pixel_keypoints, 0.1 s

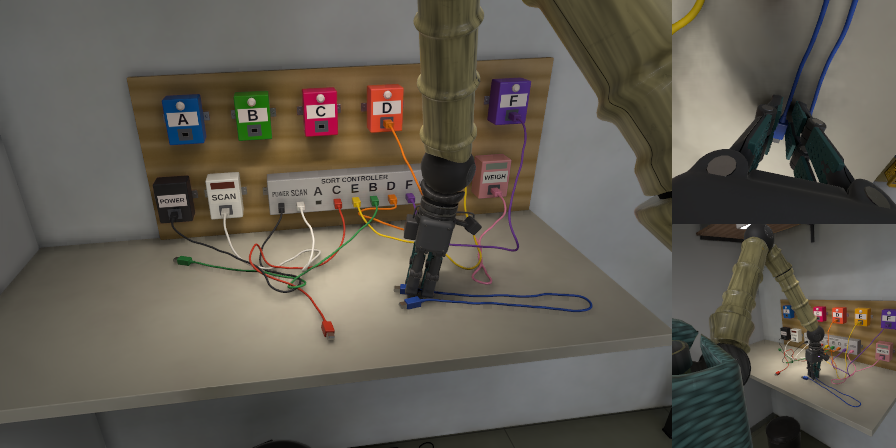R 158 110 907, -12 88 46, -14 44 -89, 16. Base. Camera 527, -3 -90 -44

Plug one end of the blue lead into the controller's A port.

R595498497582578489582587505 B500500500
